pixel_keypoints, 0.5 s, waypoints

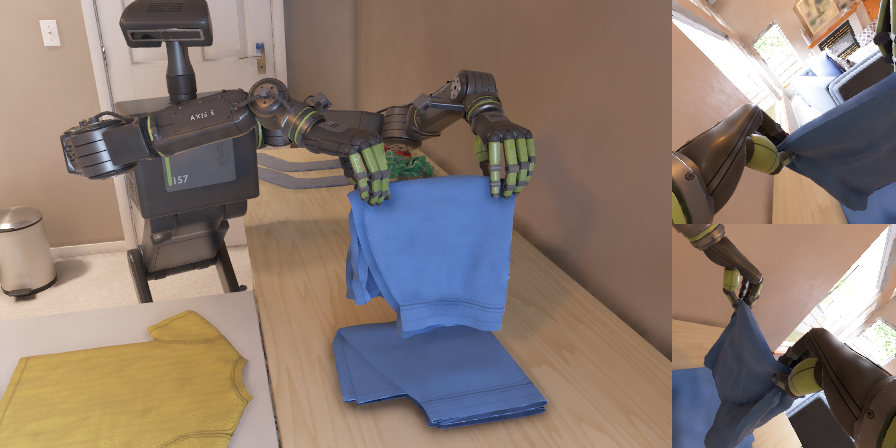R 67 -47 887, 42 90 14, 75 -25 -62, 2, tips 17 33 124, 22 52 126, 2 48 126, -13 47 122, -28 49 109. L 256 -54 913, 8 99 -8, -11 9 99, 3, tips 15 -31 124, 22 -49 125, 4 -50 127, -13 -48 122, -28 -49 109. Base. Camera 1423, -2 -91 -41

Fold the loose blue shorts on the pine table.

R509346499537456498546451501t503537482i497476488m503489494r500499500l500501500 L654337501658448498663446503t505461482i496522489m501514492r500501500l501500500 B500500500
